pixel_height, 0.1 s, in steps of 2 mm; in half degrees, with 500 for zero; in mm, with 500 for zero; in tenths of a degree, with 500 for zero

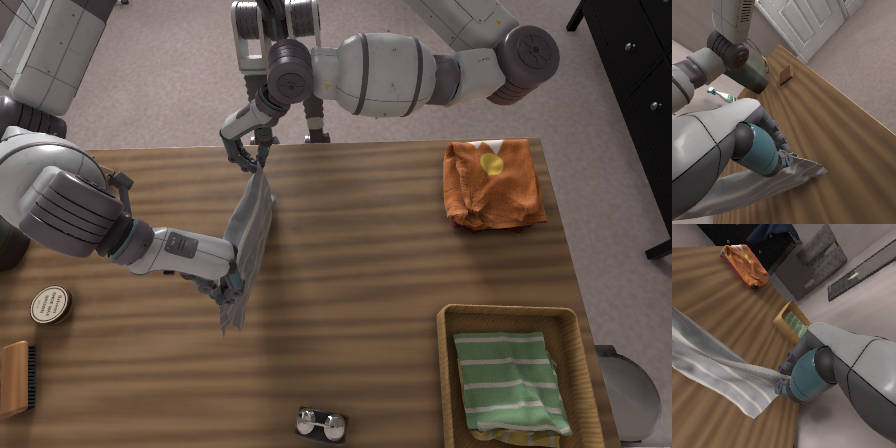R -229 611 157, -1 96 -27, 100 1 0, 0, tips 22 44 154, 30 60 154, 7 57 153. L -223 700 474, 1 97 -26, 100 0 1, 0, tips 23 -50 153, 27 -69 153, 7 -61 155. Base. Camera 1641, -5 91 41, 100 6 0

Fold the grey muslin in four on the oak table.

R223294509t504540482i497476488m500491495 L256167464499500500500t503467484i501519491m500513492 B500500500
